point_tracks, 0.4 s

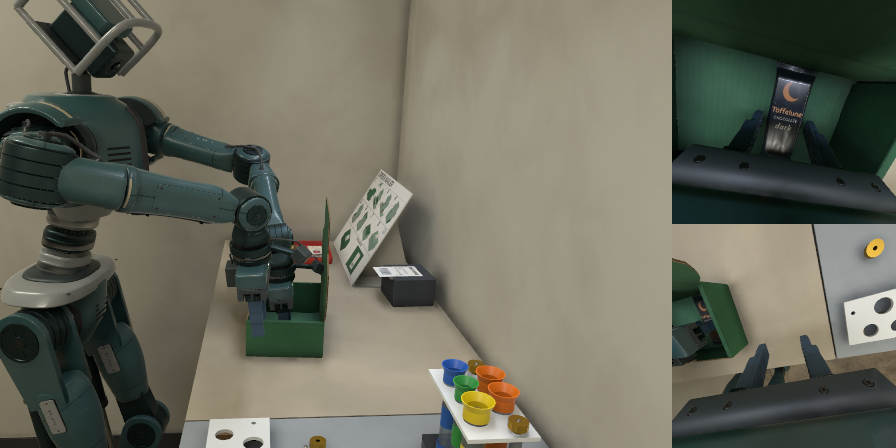R -133 167 995, 3 91 41, 5 40 -91, 45. L -107 232 1243, 8 97 25, 5 24 -97, 57. Base. Camera 1403, 5 -97 -24
0: (251.6, 257.9, 0.946)
1: (259.4, 309.3, 1.025)
2: (256.6, 330.2, 0.966)
10: (279.4, 278.1, 1.214)
11: (284.8, 338.1, 1.206)
12: (286.0, 323.0, 1.281)
base: (0.000, 0.000, 0.000)

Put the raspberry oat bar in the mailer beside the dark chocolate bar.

0: (251.7, 257.9, 0.946)
1: (259.4, 309.3, 1.025)
2: (256.6, 330.2, 0.966)
10: (279.4, 271.6, 1.210)
11: (284.7, 332.4, 1.199)
12: (286.1, 316.4, 1.280)
